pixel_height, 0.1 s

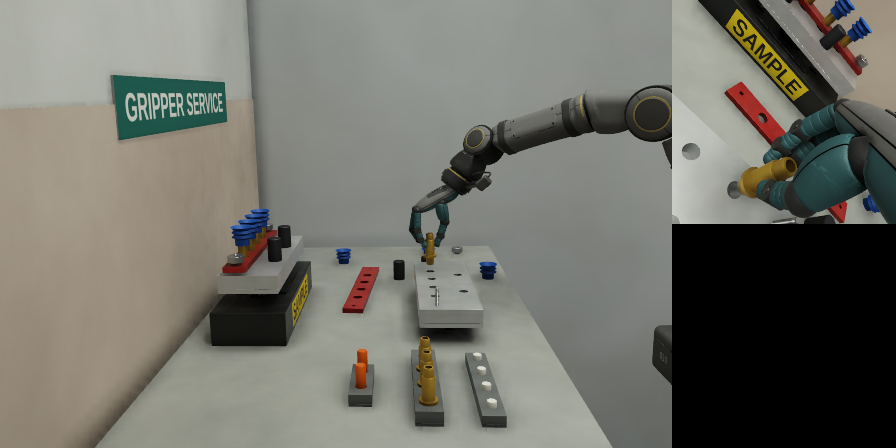R 177 292 1254, 0 100 -1, -100 0 9, 11, tips 12 26 104, 21 50 105, 5 49 105. Base. Camera 413, -1 20 98, 100 3 0

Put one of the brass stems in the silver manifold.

R429243116497500501489t501509498i499493498m501496499 B500500500
